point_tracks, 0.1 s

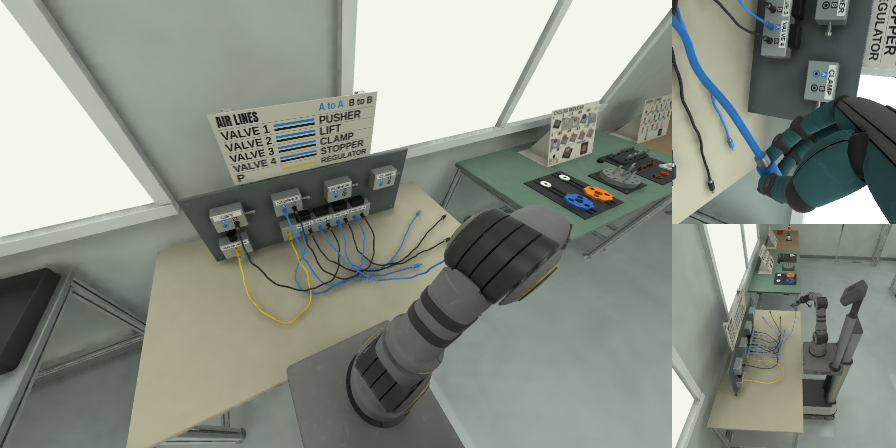R 418 11 670, 42 15 90, -79 -44 44, 8, tips 12 27 104, 20 49 105, 5 48 105. Base. Camera 759, 0 -69 -72
0: (481.4, 220.6, 0.563)
1: (479.9, 229.0, 0.664)
2: (469.8, 224.8, 0.676)
3: (0.012, 0.027, 0.104)
4: (0.020, 0.049, 0.105)
5: (0.005, 0.048, 0.105)
base: (0.000, 0.000, 0.000)

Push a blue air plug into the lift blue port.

0: (460.5, 219.7, 0.557)
1: (458.0, 225.4, 0.664)
2: (450.8, 223.2, 0.672)
3: (0.014, 0.047, 0.096)
4: (0.018, 0.038, 0.101)
5: (0.005, 0.039, 0.101)
